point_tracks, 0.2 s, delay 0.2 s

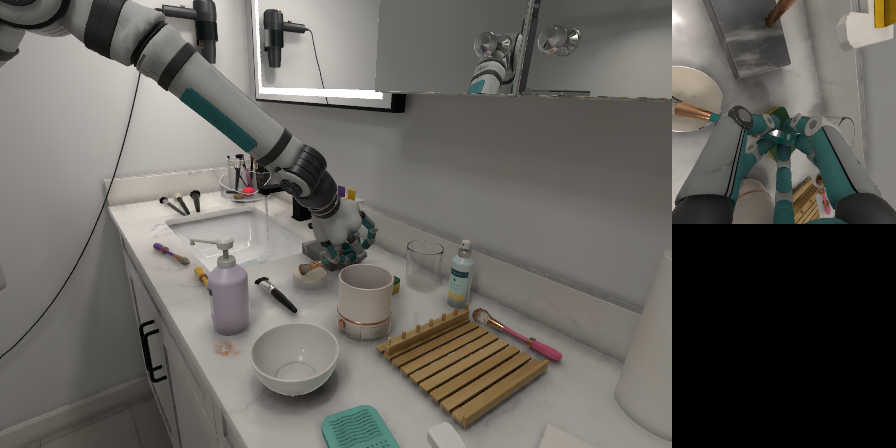R 43 52 799, 40 56 72, 84 9 -54, 23, tips 0 -22 145, 13 -5 146, 11 17 144, -10 13 146, -20 -3 145. Base. Camera 415, 2 -94 -34
0: (332.3, 214.9, 0.713)
1: (346.5, 245.8, 0.811)
2: (363.8, 248.3, 0.788)
3: (0.000, -0.022, 0.145)
4: (0.013, -0.005, 0.146)
5: (0.011, 0.017, 0.144)
6: (-0.010, 0.013, 0.146)
7: (-0.020, -0.003, 0.145)
base: (0.000, 0.000, 0.000)

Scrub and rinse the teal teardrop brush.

0: (331.0, 203.9, 0.694)
1: (348.6, 237.2, 0.788)
2: (360.3, 238.5, 0.773)
3: (-0.002, -0.012, 0.140)
4: (0.000, 0.011, 0.136)
5: (0.004, 0.005, 0.137)
6: (0.007, 0.000, 0.134)
7: (-0.002, -0.013, 0.137)
